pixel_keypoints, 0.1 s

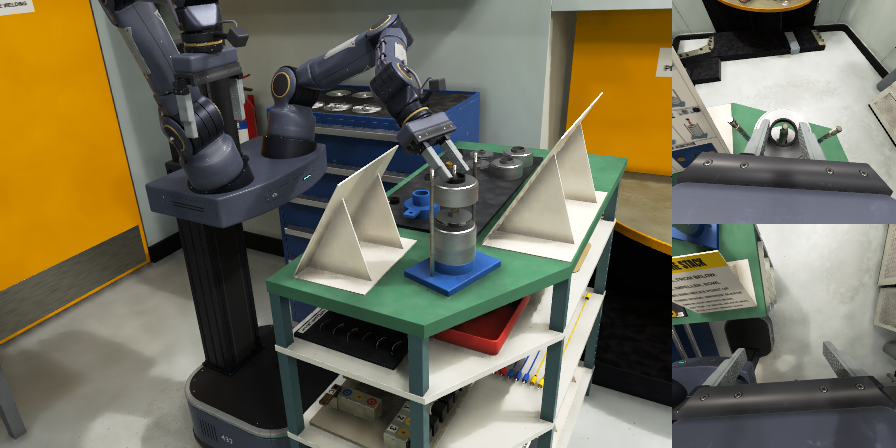R -210 -180 999, 7 91 42, -54 39 -75, 110. L 228 -101 1101, 52 82 -24, -77 32 -56, 40. Base. Camera 1453, -7 -91 -42

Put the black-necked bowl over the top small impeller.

R369241500405333500353361500 L582377514607454518624444512 B500500500
